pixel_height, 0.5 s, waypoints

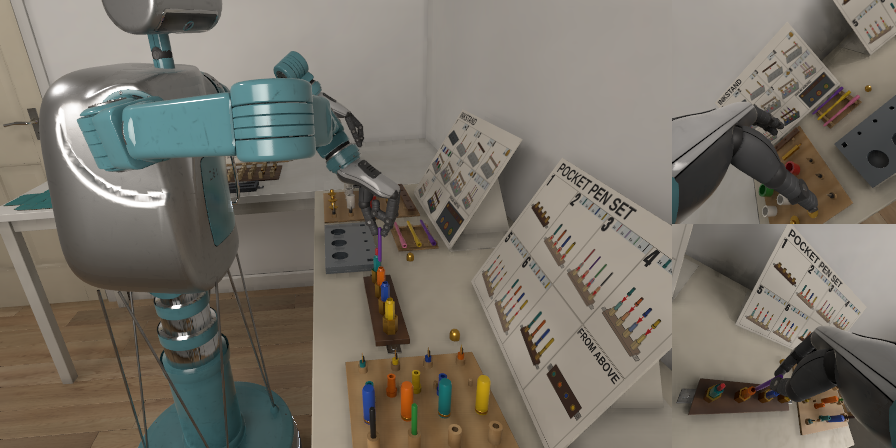R 60 340 741, 0 100 0, 89 0 -47, 0, tips 15 38 124, 17 55 125, 7 45 63. L -14 267 1148, 0 100 0, -100 0 -3, 96, tips 15 12 123, 21 -106 124, 4 -106 125. Base. Camera 492, -3 40 92, 100 7 0

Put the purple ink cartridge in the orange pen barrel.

R380231146500500500501t502511496i501490496m500500500 L336143225 B500500500
